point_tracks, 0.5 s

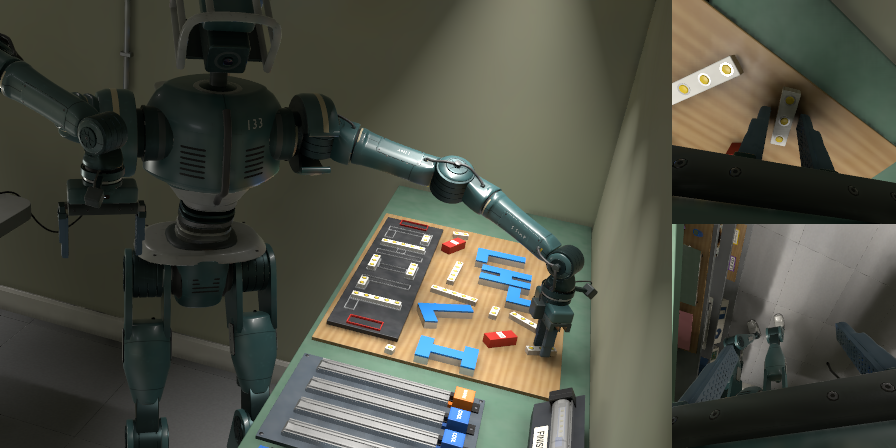R -400 41 1445, -12 90 42, -94 3 -34, 110. L 447 264 1830, -12 89 44, 11 45 -89, 31. Base. Camera 977, 12 -90 -42
0: (101.6, 182.5, 1.395)
1: (140.0, 245.7, 1.467)
2: (61.3, 248.6, 1.424)
10: (554.3, 297.8, 1.778)
11: (545.2, 352.0, 1.808)
12: (537.5, 338.5, 1.853)
base: (0.000, 0.000, 0.000)

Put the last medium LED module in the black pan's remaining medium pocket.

10: (554.1, 298.1, 1.778)
11: (543.7, 349.7, 1.816)
12: (538.8, 341.2, 1.844)
